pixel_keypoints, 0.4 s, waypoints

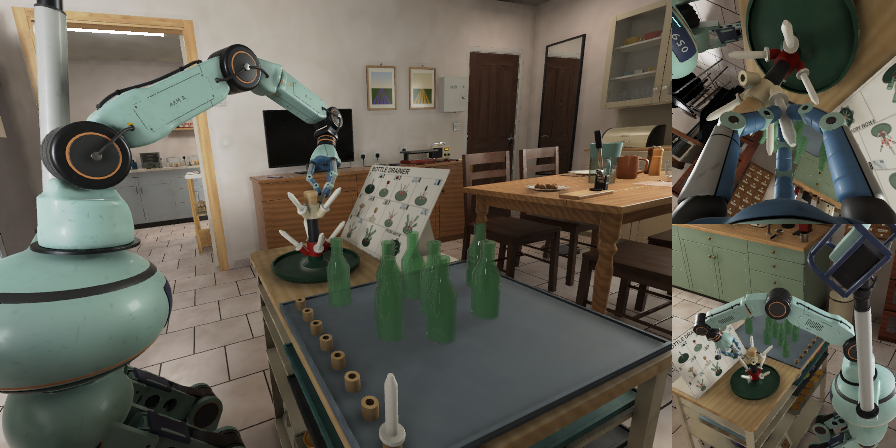R -37 -97 969, -4 94 -33, 99 9 13, 9, tips 0 -12 146, 11 6 146, -12 7 146. Base. Camera 344, -6 -97 -23

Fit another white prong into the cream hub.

R489398500477449498497452502t500485501i515509500m487508500 B500500500
